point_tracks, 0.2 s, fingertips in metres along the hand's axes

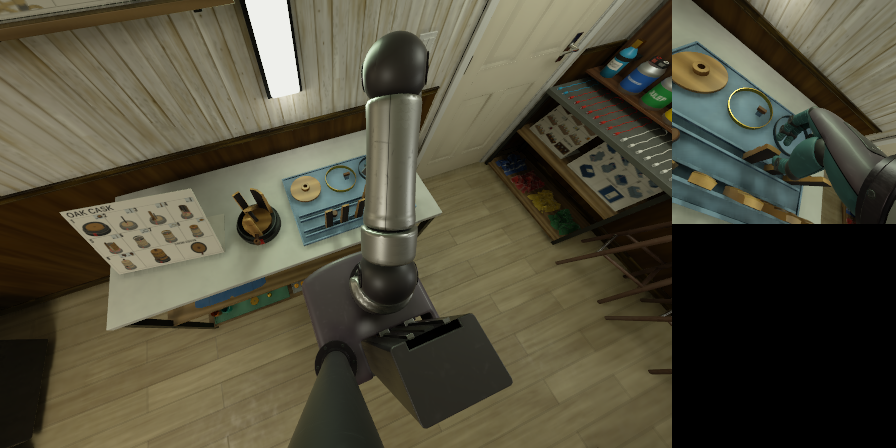R 145 -193 906, 0 43 90, -35 -85 40, 23, tips 15 27 125, 24 66 125, 6 66 126, -10 40 66, -21 39 60. Base. Camera 919, 0 -43 -90
0: (375.7, 154.4, 0.798)
1: (373.0, 179.5, 0.897)
2: (368.5, 171.4, 0.915)
3 thumb: (0.015, 0.027, 0.125)
4 index: (0.024, 0.066, 0.125)
5 middle: (0.006, 0.066, 0.126)
6 ring: (-0.010, 0.040, 0.066)
7 little: (-0.021, 0.039, 0.060)
base: (0.000, 0.000, 0.000)

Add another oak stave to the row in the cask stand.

0: (374.8, 156.2, 0.809)
1: (372.3, 180.9, 0.908)
2: (367.7, 172.8, 0.926)
3 thumb: (0.015, 0.028, 0.125)
4 index: (0.024, 0.066, 0.126)
6 ring: (-0.010, 0.040, 0.065)
